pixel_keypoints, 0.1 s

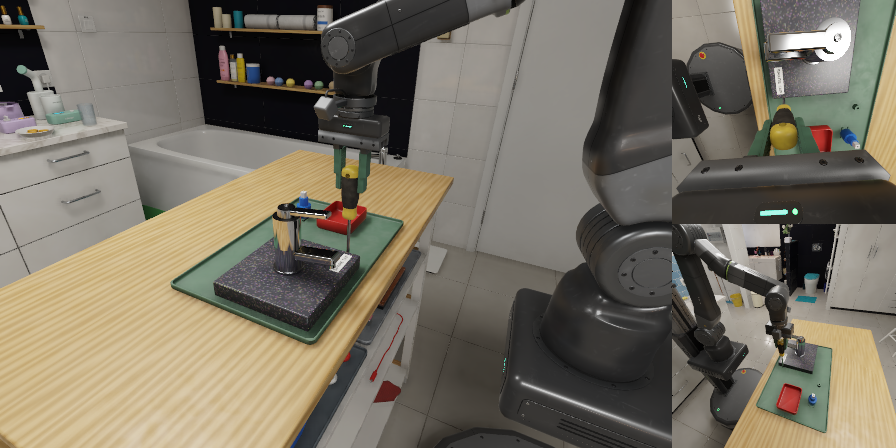R 27 -73 661, -2 88 47, -89 -23 39, 32. Base. Camera 419, 3 -88 -47

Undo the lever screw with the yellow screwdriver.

R517339503524444505503437499 B500500500
